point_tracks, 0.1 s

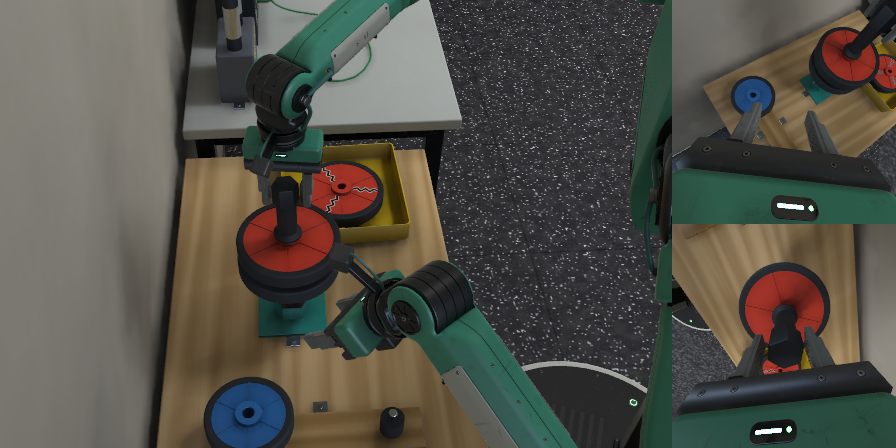R -76 -42 1197, 0 68 73, -100 -6 6, 52. L -7 129 1016, -53 22 82, 61 -58 54, 58. Camera 1125, 0 -69 -73
0: (281.9, 136.0, 1.109)
1: (309.2, 197.0, 1.195)
2: (262.5, 194.3, 1.199)
10: (382.8, 310.2, 0.917)
11: (347.6, 302.9, 1.037)
12: (311.0, 341.7, 0.994)

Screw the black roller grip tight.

0: (281.9, 136.6, 1.109)
1: (307.5, 189.7, 1.207)
2: (263.4, 202.6, 1.188)
10: (382.8, 310.1, 0.917)
11: (347.6, 302.8, 1.037)
12: (311.0, 341.6, 0.994)
